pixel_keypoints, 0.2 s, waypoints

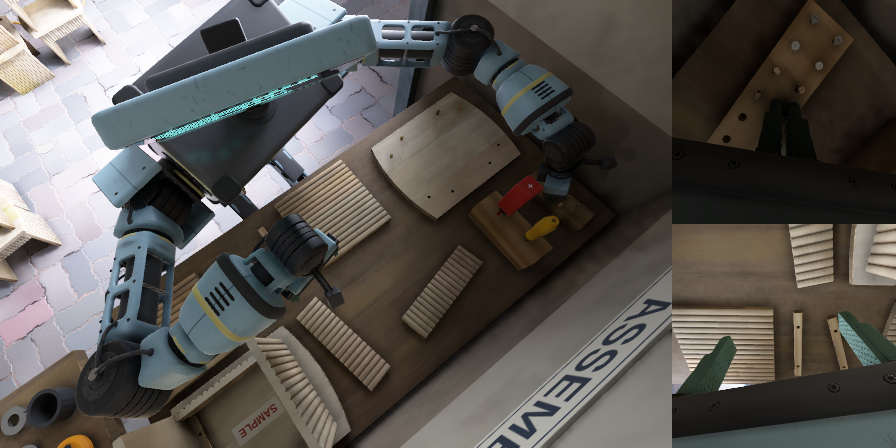R -45 101 690, 6 33 94, -64 74 -22, 110. L 565 -75 878, 37 45 81, -40 87 -29, 6. Base. Camera 880, -6 -33 -94

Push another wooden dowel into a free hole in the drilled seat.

R469551500 L726413488716458490718448488 B500500500
